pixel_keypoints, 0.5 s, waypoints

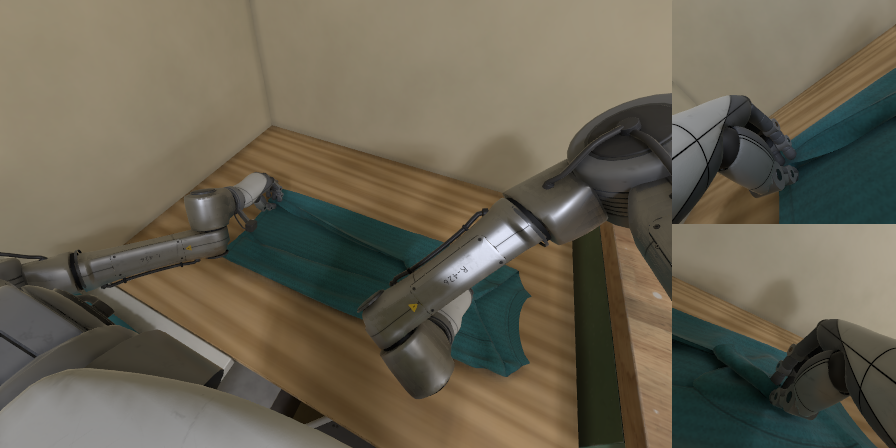R 212 149 608, 21 26 94, 63 -77 7, 5, tips 17 41 134, 25 62 135, 7 62 135, -11 60 132. L -173 -63 808, 18 30 94, -39 90 -21, 8, tips 17 -39 134, 25 -64 135, 6 -64 135, -11 -63 131. Base. Head 26 49. Camera 595, 0 -66 -75

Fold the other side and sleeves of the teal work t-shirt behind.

R603601490587624484599600492t498491501i500509500m500509500r500510500 L417440492432482486439461494t498509500i500493500m500493500r500493500 B500500500
